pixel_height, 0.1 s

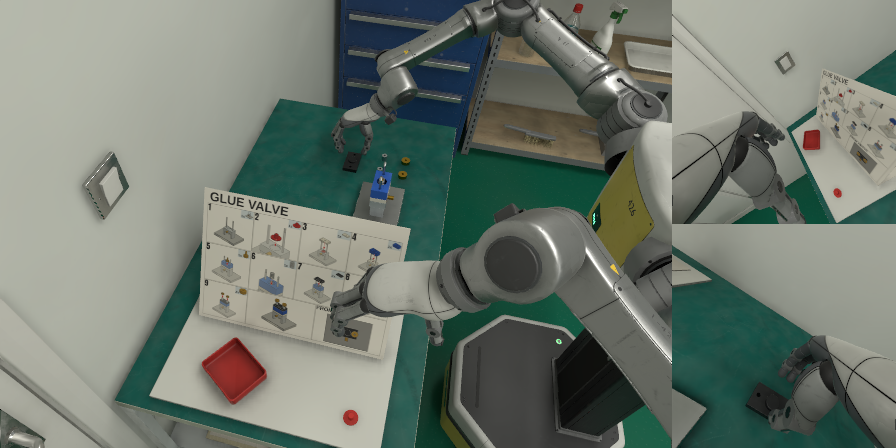R 65 904 1044, -2 100 -9, -97 0 24, 49, tips 13 18 134, 25 82 135, 6 84 135, -12 83 131. L 82 549 297, 0 100 0, 97 0 -23, 104, tips 9 10 133, 25 -112 135, 7 -113 135, -11 -113 131. Base. Camera 963, 2 77 64, 100 -2 0

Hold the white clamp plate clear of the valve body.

R353134111500500500499t500500500i500500500m500499500r500500500 L390321414 B500500500
